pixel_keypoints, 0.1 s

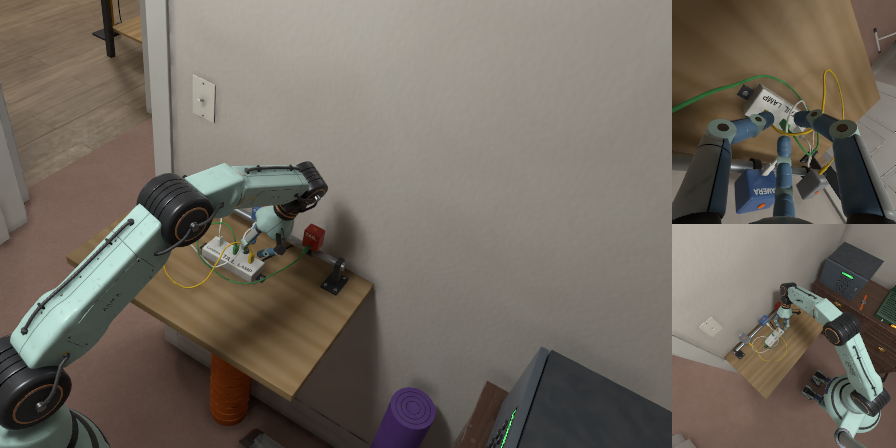R -202 57 1424, -55 58 60, -79 -60 -13, 28, tips 0 -22 147, 19 11 147, -19 11 147. Base. Camera 1150, 16 -72 -67

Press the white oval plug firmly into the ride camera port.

R441490501425542501410524501i500500500m499500500 B500500500
